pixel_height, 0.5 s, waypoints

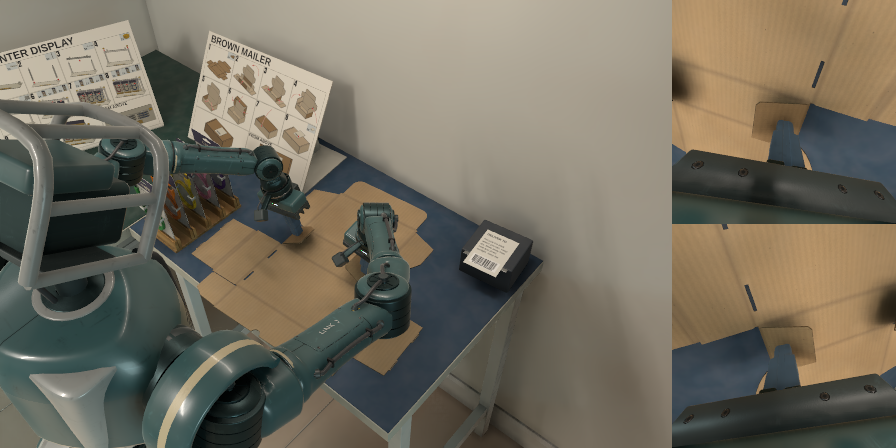R 20 1120 950, -9 97 22, -77 -21 60, 0. L -141 1122 1075, 23 97 -2, -78 20 60, 0. Base. Camera 1158, -3 72 70, 100 4 0

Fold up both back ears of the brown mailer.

R367269031499499505501 L295230029495501500500 B500500500
